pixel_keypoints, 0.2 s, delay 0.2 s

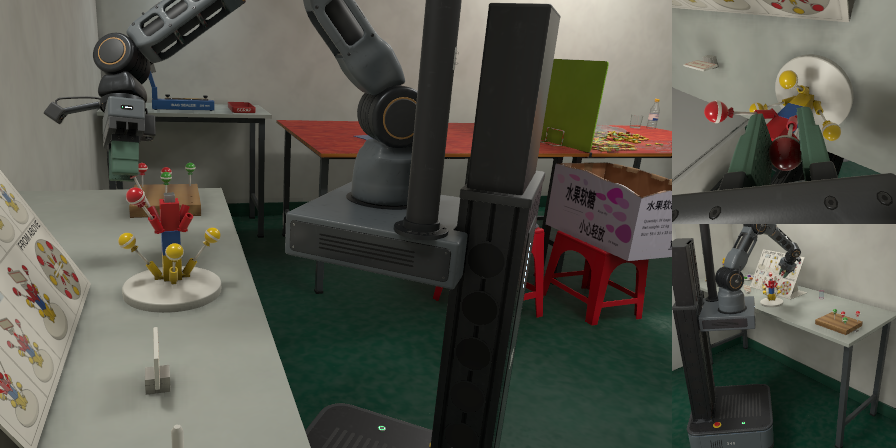R -337 -85 887, 8 98 -20, -45 21 87, 25. Base. Camera 394, 5 -95 -30

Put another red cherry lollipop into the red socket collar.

R291322500293421502290433498
